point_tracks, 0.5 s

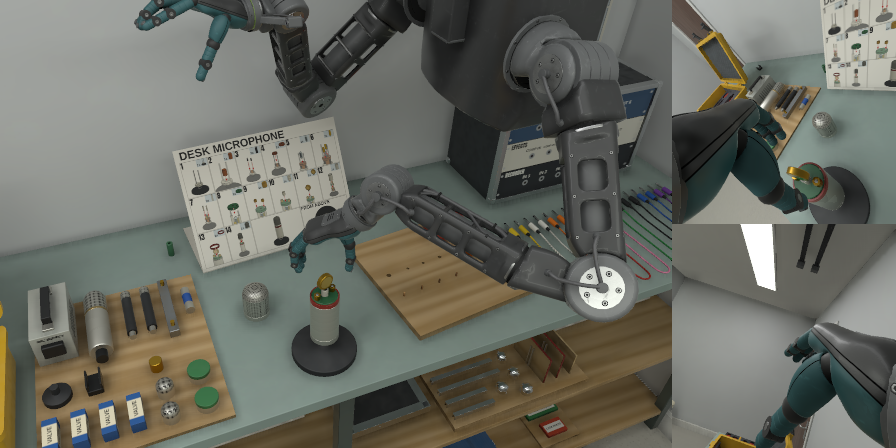R -257 -279 959, -58 81 -12, -57 -51 -64, 96, tips 15 -12 123, 21 106 124, 4 106 125, -13 107 122. L -20 72 1134, -3 78 62, 98 13 -12, 75, tips 15 -1 124, 21 -92 125, 4 -92 126, -12 -92 122. Base. Camera 1009, 2 -78 -62
0: (219.6, -8.2, 0.973)
1: (200.4, 72.9, 0.997)
2: (146.3, 22.5, 0.922)
3: (0.015, -0.012, 0.123)
4: (0.021, 0.106, 0.124)
5: (0.004, 0.106, 0.125)
6: (-0.013, 0.107, 0.122)
10: (325.3, 210.8, 1.060)
11: (349.0, 264.7, 1.129)
12: (299.6, 257.7, 1.140)
13: (0.015, -0.001, 0.124)
14: (0.021, -0.092, 0.125)
15: (0.004, -0.092, 0.126)
16: (-0.012, -0.092, 0.122)
base: (0.000, 0.000, 0.000)

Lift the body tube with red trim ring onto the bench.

0: (219.4, -8.4, 0.974)
1: (200.1, 72.7, 0.997)
2: (146.1, 22.3, 0.922)
10: (327.0, 217.9, 1.067)
11: (350.8, 271.3, 1.135)
12: (301.9, 264.3, 1.148)
13: (0.016, -0.002, 0.125)
